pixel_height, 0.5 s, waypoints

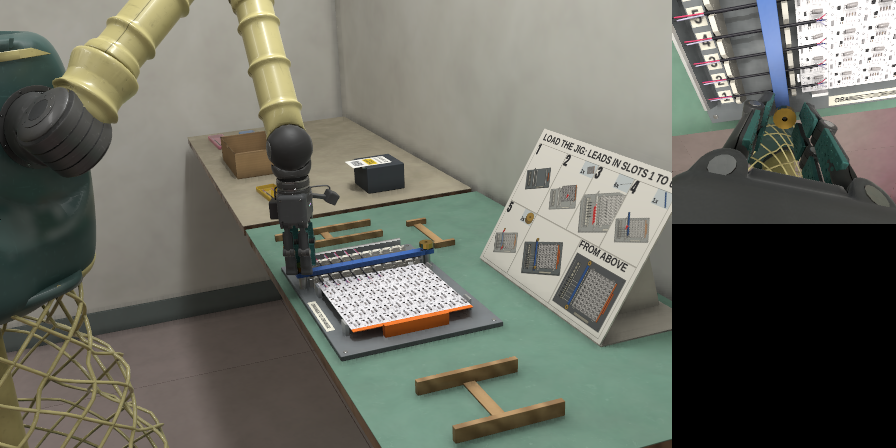R -110 575 1415, 1 100 -1, -13 -1 -99, 36. Base. Camera 642, -2 33 94, 100 7 0

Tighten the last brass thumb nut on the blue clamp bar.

R299246099500500500506 B500500500
